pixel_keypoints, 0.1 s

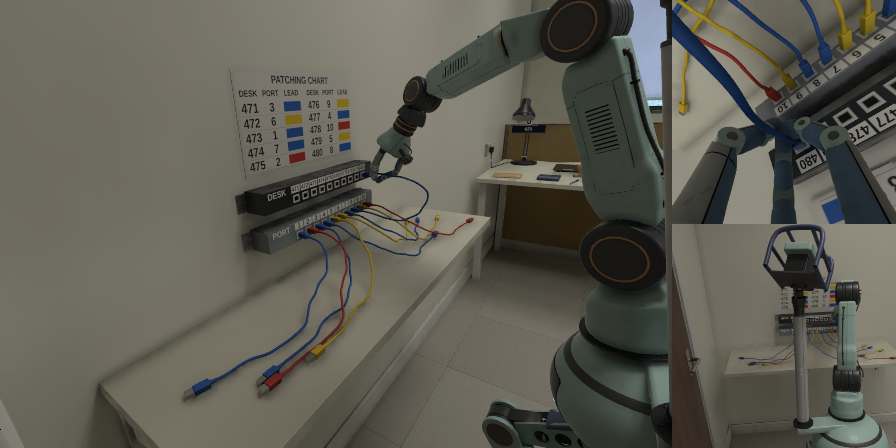R 115 -138 983, -40 72 56, -88 -48 0, 0, tips 0 -11 148, 6 0 143, -5 2 146. Base. Camera 413, -6 -94 -33

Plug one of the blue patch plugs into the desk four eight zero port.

R557375504540432504532425503t500504499i493499496m496520503 B500500500
